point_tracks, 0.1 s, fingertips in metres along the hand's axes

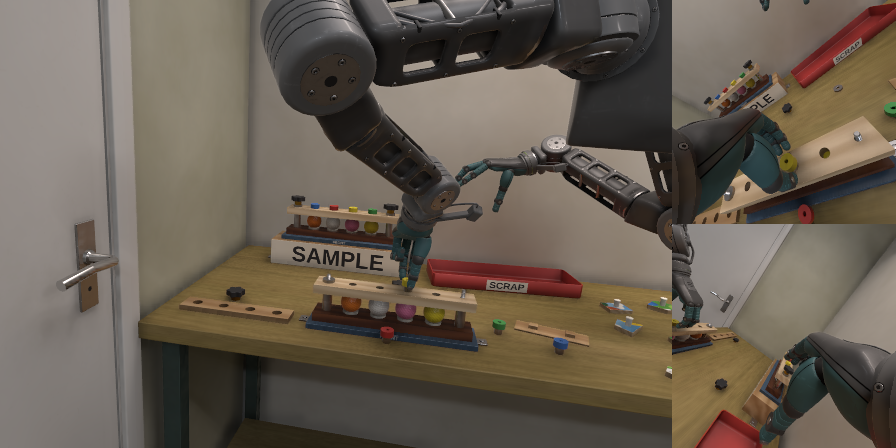R 364 -73 1187, -55 82 18, -84 -54 -10, 96, tips 15 -12 123, 21 106 124, 4 106 125, -13 107 122. L 142 104 896, -14 97 21, 0 22 -98, 35, tips 15 -22 124, 24 -71 125, 7 -72 125, -10 -40 65. Base. Camera 1263, 6 -97 -22
0: (505.6, 155.0, 1.165)
1: (495.0, 206.7, 1.192)
2: (458.6, 182.1, 1.181)
3 thumb: (0.015, -0.012, 0.123)
4 index: (0.021, 0.106, 0.124)
5 middle: (0.004, 0.106, 0.125)
6 ring: (-0.013, 0.107, 0.122)
10: (419.1, 216.7, 0.870)
11: (410.4, 281.6, 0.869)
12: (406.0, 272.2, 0.922)
13 thumb: (0.015, -0.022, 0.124)
14 index: (0.024, -0.071, 0.125)
15 middle: (0.007, -0.072, 0.125)
16 ring: (-0.010, -0.040, 0.065)
base: (0.000, 0.000, 0.000)

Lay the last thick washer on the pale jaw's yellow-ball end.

10: (419.4, 208.9, 0.867)
11: (410.7, 274.0, 0.866)
12: (406.2, 265.0, 0.920)
13 thumb: (0.015, -0.021, 0.124)
